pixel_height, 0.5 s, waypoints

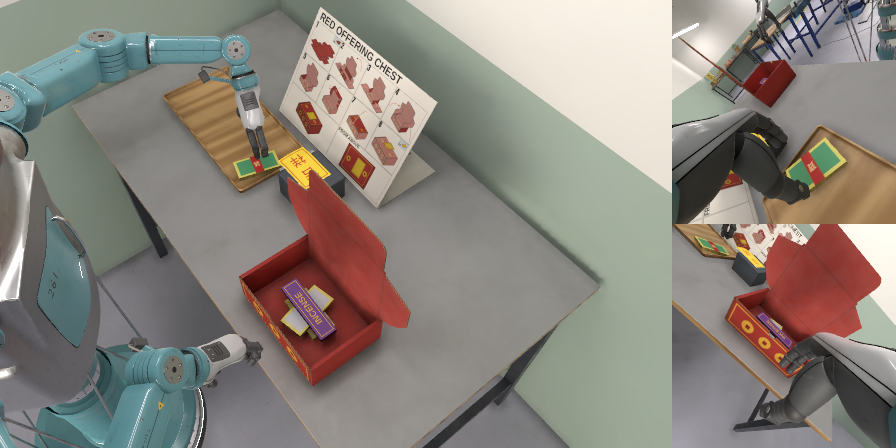R -198 1041 393, 0 100 0, 78 0 63, 60, tips 15 9 124, 21 84 126, 4 84 125. L -206 1082 982, 0 100 0, -38 0 93, 69, tips 15 -5 124, 21 -89 125, 4 -89 125. Base. Camera 1173, -1 83 56, 100 1 0

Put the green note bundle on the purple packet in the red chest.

R229368132500500500501t500500500i500500500m500500500 L255158029500500500501t500500500i500500500m500500500 B500500500
